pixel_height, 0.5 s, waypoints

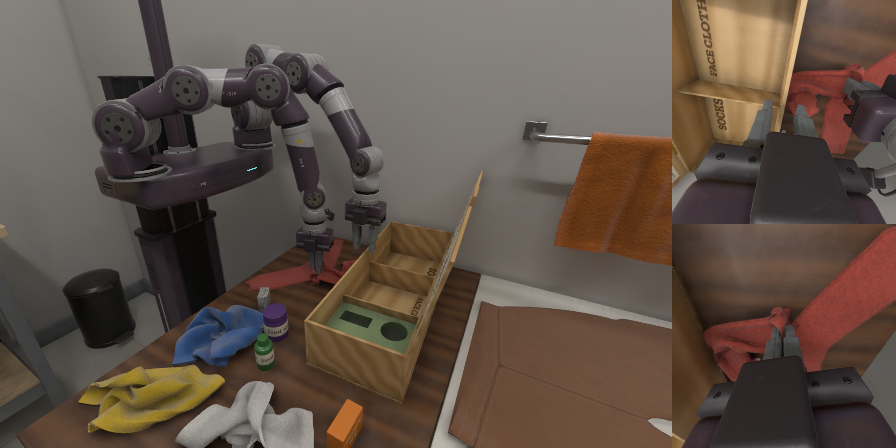R -59 491 784, 1 100 0, -96 1 26, 6. L 75 397 748, 1 100 0, -89 1 46, 33. Base. Camera 532, 0 41 91, 100 1 0

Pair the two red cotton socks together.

R315268040500500500496 L363266067500500500500 B500500500
